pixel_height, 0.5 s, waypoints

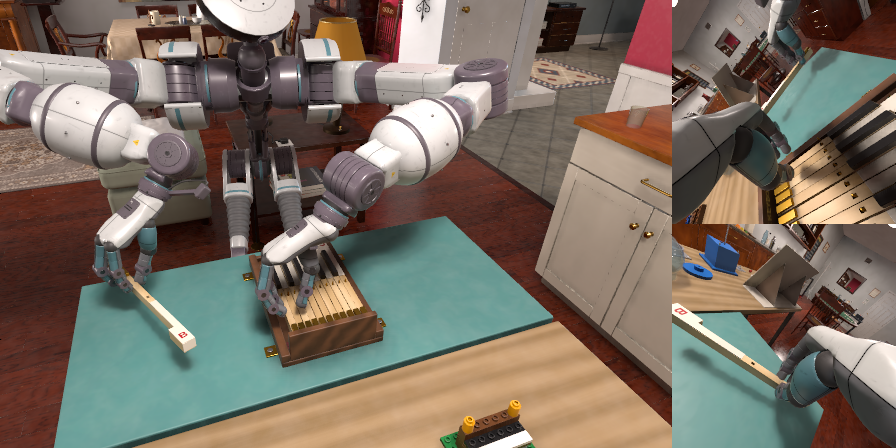R -391 567 680, -8 99 -10, -68 -13 -72, 7, tips 21 46 154, 29 73 156, 5 73 155. L -77 569 625, 2 97 -23, 94 6 34, 21, tips 21 -38 153, 30 -79 156, 5 -80 155. Base. Camera 651, 1 54 84, 100 -1 0

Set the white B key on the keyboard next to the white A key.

R147273103487440502493t501519493i500490497m501493497 L340266125492485501500t500501500i499500499m500501499 B500500500
